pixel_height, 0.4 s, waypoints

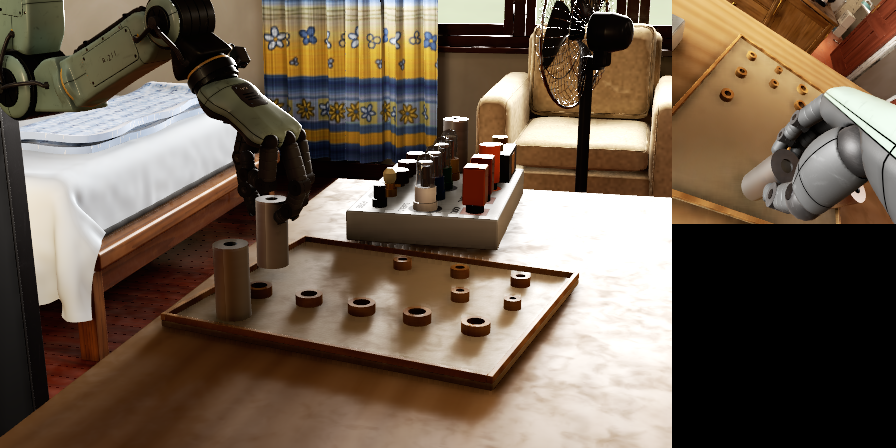R -88 330 1211, 0 100 0, 81 0 -59, 32, tips 19 29 149, 31 81 150, 8 81 150, -13 48 74. Camera 433, -1 28 96, 100 2 0

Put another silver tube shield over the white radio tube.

R312164145500485501486t501518496i499490498m500490497r500501496
